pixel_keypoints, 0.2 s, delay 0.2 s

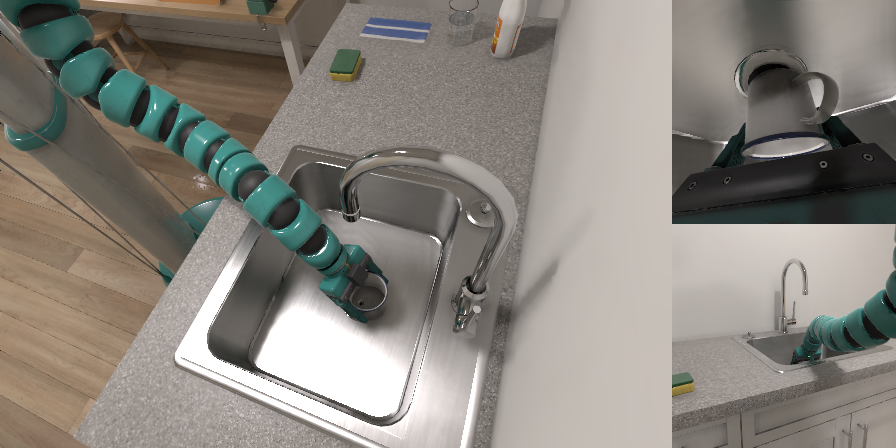R 77 160 798, 60 64 48, 50 -77 40, 86. Camera 813, -13 -52 -84

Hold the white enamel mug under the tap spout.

R501562500520649494548573505
